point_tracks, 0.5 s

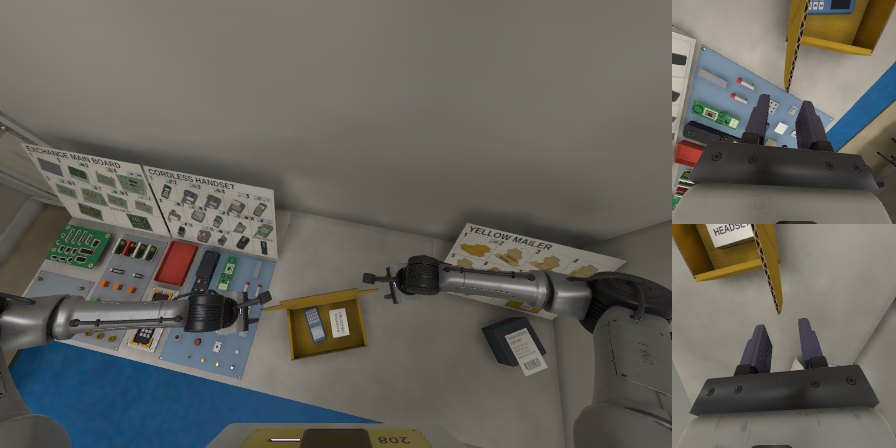R 155 183 718, -23 39 89, -14 -92 36, 35. L -238 245 693, 24 32 92, 15 92 -36, 35. Base. Head 0 69. Camera 921, 0 -36 -93
0: (410.2, 279.0, 0.611)
1: (391.3, 296.6, 0.708)
2: (387.0, 277.1, 0.728)
10: (220.5, 311.6, 0.583)
11: (249.4, 321.8, 0.684)
12: (248.8, 301.1, 0.703)
base: (0.000, 0.000, 0.000)
head: (0.001, 1.199)

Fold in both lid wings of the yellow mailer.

0: (409.7, 277.2, 0.612)
1: (390.9, 295.1, 0.710)
2: (386.3, 275.7, 0.729)
10: (220.0, 310.0, 0.585)
11: (249.1, 320.2, 0.685)
12: (248.2, 299.6, 0.705)
head: (0.003, 1.197)
